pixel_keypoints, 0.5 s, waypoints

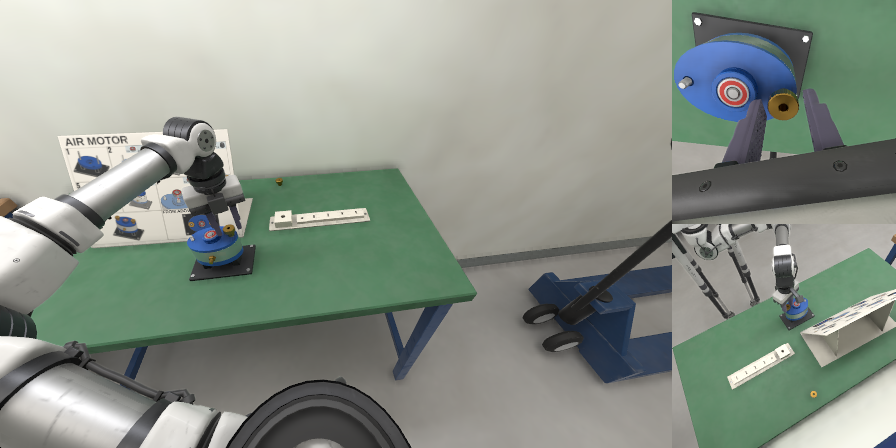R -264 7 592, 0 73 68, 87 -34 36, 36. Camera 545, 0 -73 -69

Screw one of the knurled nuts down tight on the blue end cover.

R374441499387504511396501489
